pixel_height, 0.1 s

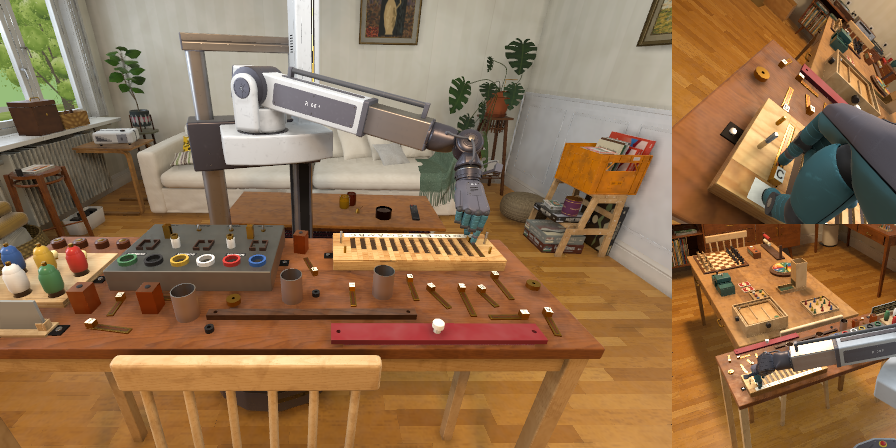R 349 381 734, -2 100 0, -4 0 -100, 9, tips 14 27 121, 15 70 123, 7 32 77, -8 29 69, -17 31 62. Base. Camera 426, 1 44 90, 100 -2 0

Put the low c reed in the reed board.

R469234044500500500508t501492501i499499500m500501504r499501507l500500506 B500500500
